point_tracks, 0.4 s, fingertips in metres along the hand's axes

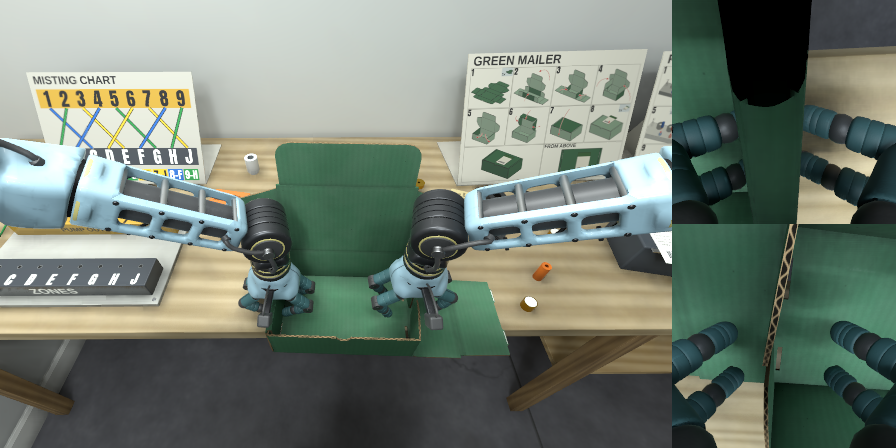R 124 138 574, -1 62 79, -100 6 -6, 60, tips 19 -38 121, 19 38 120, -19 38 120, -19 -38 120. L -105 154 612, -4 66 75, -100 -6 0, 13, tips 19 14 109, 19 -15 109, -19 -15 109, -19 15 109. Base. Head 0 48. Camera 561, 0 -66 -75
0: (420.4, 266.4, 0.479)
1: (428.1, 299.8, 0.576)
2: (383.4, 303.1, 0.572)
3 thumb: (0.019, -0.038, 0.121)
4 index: (0.019, 0.038, 0.120)
5 middle: (-0.019, 0.038, 0.120)
6 ring: (-0.019, -0.038, 0.120)
10: (272.0, 270.2, 0.521)
11: (270.2, 304.9, 0.612)
12: (287.9, 305.9, 0.612)
13 thumb: (0.019, 0.014, 0.109)
14 index: (0.019, -0.015, 0.109)
15 middle: (-0.019, -0.015, 0.109)
16 ring: (-0.019, 0.015, 0.109)
base: (0.000, 0.000, 0.000)
head: (0.000, 0.844)

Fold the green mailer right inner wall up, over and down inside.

0: (455.1, 245.1, 0.424)
1: (451.1, 288.5, 0.521)
2: (402.3, 288.6, 0.513)
3 thumb: (0.019, -0.038, 0.120)
10: (272.2, 271.8, 0.526)
11: (270.1, 306.3, 0.616)
12: (286.9, 307.3, 0.616)
14 index: (0.019, -0.013, 0.107)
15 middle: (-0.019, -0.014, 0.108)
16 ring: (-0.019, 0.014, 0.109)
head: (0.001, 0.842)
